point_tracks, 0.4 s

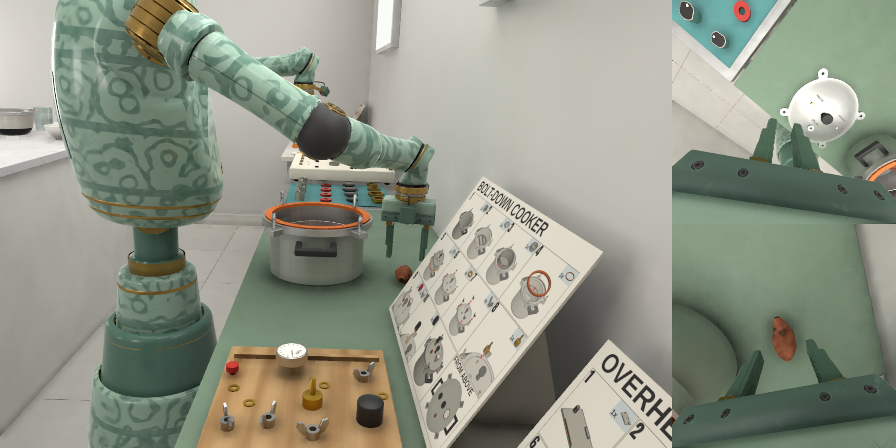R 151 63 1138, -4 96 27, 97 10 -20, 60. L -100 -261 1562, -4 96 27, 52 25 -82, 22. Base. Camera 422, 4 -96 -27
0: (409.1, 198.3, 1.106)
1: (386.4, 250.1, 1.146)
2: (423.1, 254.1, 1.130)
10: (302.4, 94.0, 1.529)
11: (304.6, 136.2, 1.545)
12: (298.1, 134.6, 1.579)
base: (0.000, 0.000, 0.000)

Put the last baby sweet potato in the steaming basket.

0: (407.0, 217.7, 1.116)
1: (385.0, 268.4, 1.158)
2: (421.3, 272.4, 1.142)
10: (302.3, 94.0, 1.529)
11: (304.5, 136.2, 1.545)
12: (298.1, 134.6, 1.579)
